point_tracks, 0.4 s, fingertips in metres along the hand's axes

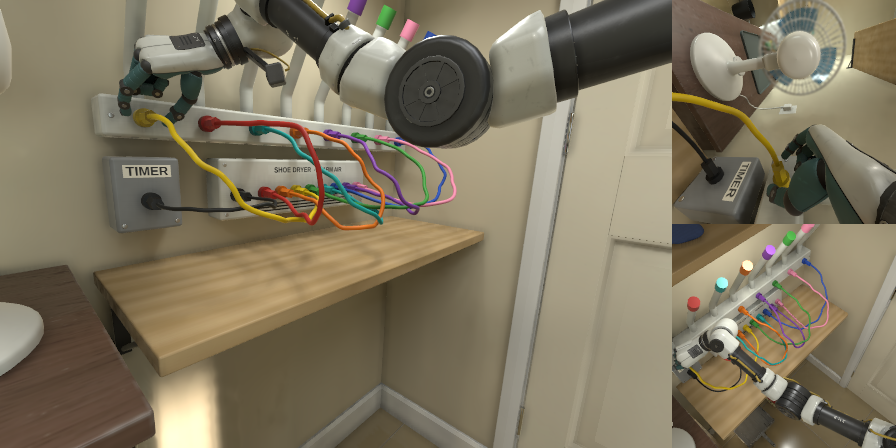R -281 -166 482, -63 62 47, -61 -2 -79, 25, tips 18 19 124, 15 75 125, 7 44 66, -10 42 59, -22 41 53. Base. Camera 979, 3 -98 -20
0: (179.8, 41.4, 0.426)
1: (163.2, 116.6, 0.500)
2: (130.8, 107.8, 0.464)
3 thumb: (0.018, 0.019, 0.124)
4 index: (0.015, 0.075, 0.125)
5 middle: (0.007, 0.044, 0.066)
6 ring: (-0.010, 0.042, 0.059)
7 little: (-0.022, 0.041, 0.053)
base: (0.000, 0.000, 0.000)

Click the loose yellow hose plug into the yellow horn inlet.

0: (191.7, 13.3, 0.399)
1: (173.3, 97.5, 0.474)
2: (139.5, 86.6, 0.438)
3 thumb: (0.016, 0.018, 0.124)
4 index: (0.015, 0.076, 0.125)
5 middle: (0.007, 0.043, 0.074)
6 ring: (-0.010, 0.041, 0.064)
7 little: (-0.022, 0.040, 0.057)
